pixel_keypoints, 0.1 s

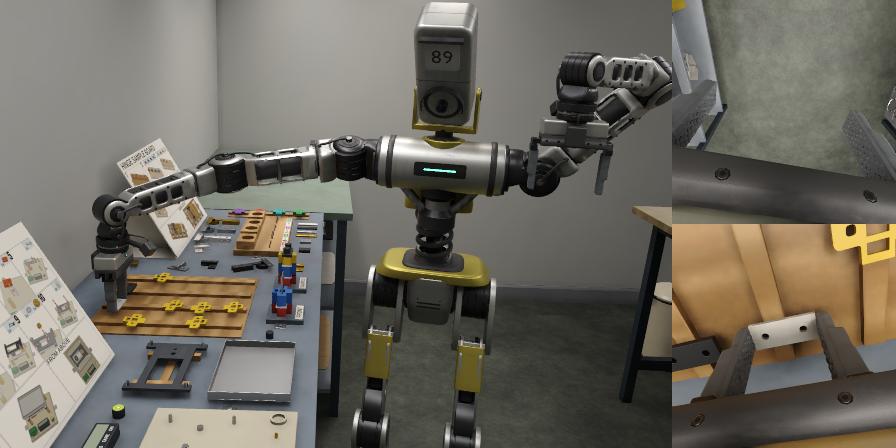R -487 170 1343, -4 96 29, 0 29 -96, 54. L 427 -73 1129, -4 96 29, 98 10 -19, 110. Base. Camera 595, 4 -96 -29

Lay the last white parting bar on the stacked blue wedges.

R280527497289595493278612500
